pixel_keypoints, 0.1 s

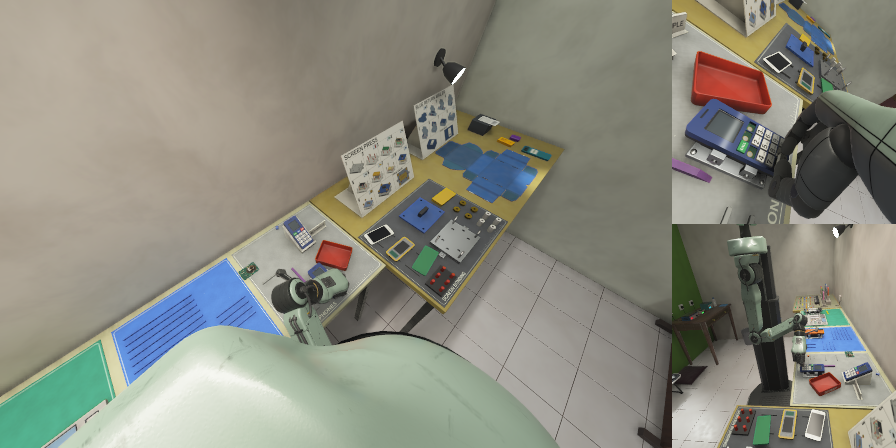R -15 235 780, 4 59 81, 80 -50 33, 2, tips 22 40 129, 25 70 131, 8 54 76, -14 51 67. Base. Head 40 52. Camera 805, 0 -62 -78

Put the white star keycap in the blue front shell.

R493579502493601504496598500t501504498i501496498m500499501r500499501 B500500500
